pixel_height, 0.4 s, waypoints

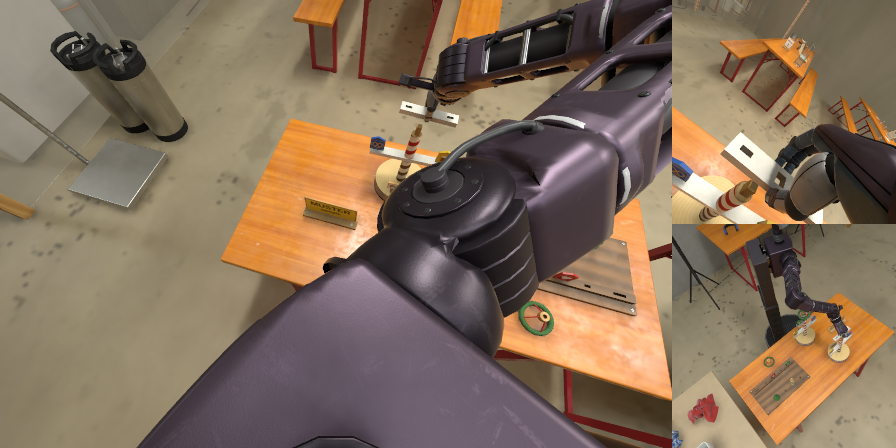R 212 469 497, -1 100 1, 35 -1 94, 20, tips 12 23 104, 20 56 105, 6 57 105, -8 36 47, -18 35 43. Base. Head -50 65. Camera 778, 0 91 42, 100 0 0

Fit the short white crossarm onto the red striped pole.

R421118287500491500485t503523492i498488496m499490496r500499501l500500500 B500500500 E500500
